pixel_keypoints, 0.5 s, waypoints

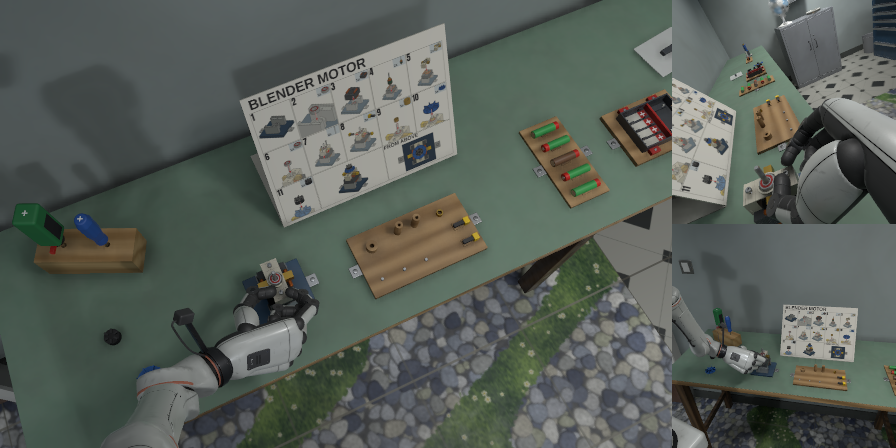R -99 120 1065, 6 -51 86, 100 10 -1, 4, tips 25 48 154, 26 84 156, 9 63 96, -14 59 84, -31 57 76. Base. Camera 1928, 0 -40 -92

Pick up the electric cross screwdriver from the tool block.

R434659492437593493453594493t500499500i500501500m499500508r500498509l501499507 B500500500
